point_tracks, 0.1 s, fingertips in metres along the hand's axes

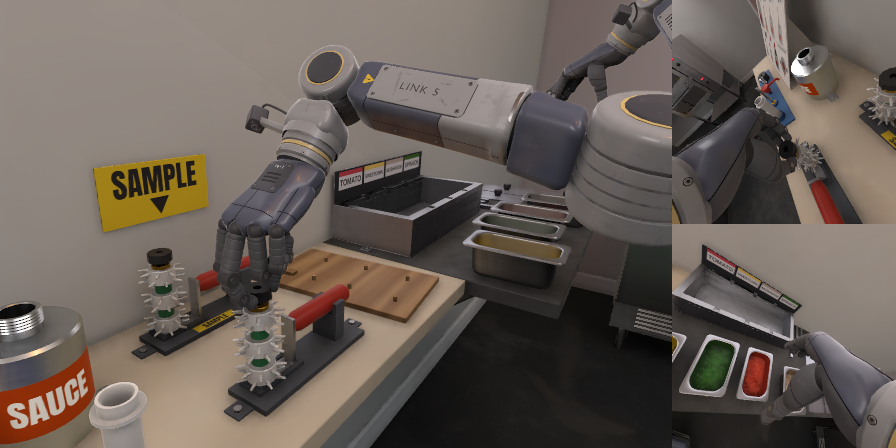R 504 -234 892, -1 95 30, -61 -25 76, 96, tips 15 -12 123, 21 106 124, 4 106 125, -13 107 122, -28 104 102. L -83 68 457, -2 95 30, 60 -23 77, 24, tips 17 -28 124, 24 -67 125, 6 -67 125, -10 -40 66, -21 -39 60. Base. Camera 1133, 2 -95 -30
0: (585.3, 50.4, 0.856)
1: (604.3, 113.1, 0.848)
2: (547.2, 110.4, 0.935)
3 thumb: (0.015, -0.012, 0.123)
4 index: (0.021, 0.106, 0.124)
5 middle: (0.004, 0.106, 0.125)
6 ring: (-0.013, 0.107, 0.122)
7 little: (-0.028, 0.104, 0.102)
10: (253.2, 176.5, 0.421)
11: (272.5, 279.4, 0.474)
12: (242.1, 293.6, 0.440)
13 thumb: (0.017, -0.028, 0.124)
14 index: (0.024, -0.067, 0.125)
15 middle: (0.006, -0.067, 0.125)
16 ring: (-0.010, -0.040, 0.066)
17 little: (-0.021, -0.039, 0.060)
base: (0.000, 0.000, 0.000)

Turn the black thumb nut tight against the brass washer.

0: (585.3, 50.3, 0.855)
1: (604.3, 113.1, 0.848)
2: (547.2, 110.3, 0.935)
10: (253.5, 177.9, 0.420)
11: (269.8, 285.0, 0.463)
12: (246.3, 290.4, 0.450)
13 thumb: (0.016, -0.043, 0.119)
14 index: (0.023, -0.059, 0.122)
15 middle: (0.006, -0.060, 0.122)
16 ring: (-0.010, -0.040, 0.063)
17 little: (-0.020, -0.039, 0.057)
